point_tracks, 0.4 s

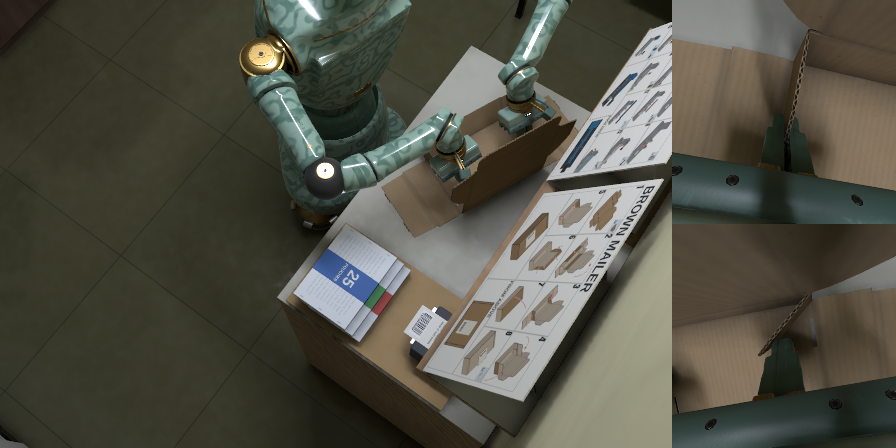R 311 -100 1815, 34 54 77, -82 56 -4, 0. L 479 -204 1881, 26 68 69, -87 47 -13, 3. Base. Camera 1725, -5 -36 -93
0: (452.2, 151.2, 1.723)
1: (466.3, 179.4, 1.816)
2: (459.6, 184.0, 1.815)
10: (520.8, 104.5, 1.798)
11: (521.4, 144.0, 1.879)
12: (529.0, 139.9, 1.882)
base: (0.000, 0.000, 0.000)

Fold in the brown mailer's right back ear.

0: (427.7, 132.0, 1.732)
1: (456.7, 166.0, 1.799)
2: (428.2, 182.2, 1.788)
10: (520.3, 107.0, 1.808)
11: (520.2, 146.0, 1.890)
12: (528.0, 141.9, 1.893)
